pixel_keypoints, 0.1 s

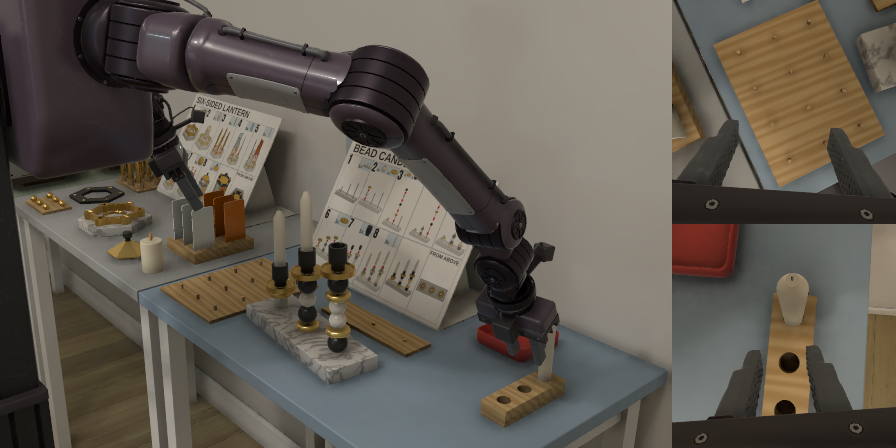R 296 198 1258, 30 71 64, 75 23 -61, 34. L -284 -53 1646, 44 82 37, 16 33 -93, 70. Base. Camera 709, 0 -94 -34

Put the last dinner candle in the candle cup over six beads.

R682617501678684501710701500 L330385500360470500360450500 B500500500
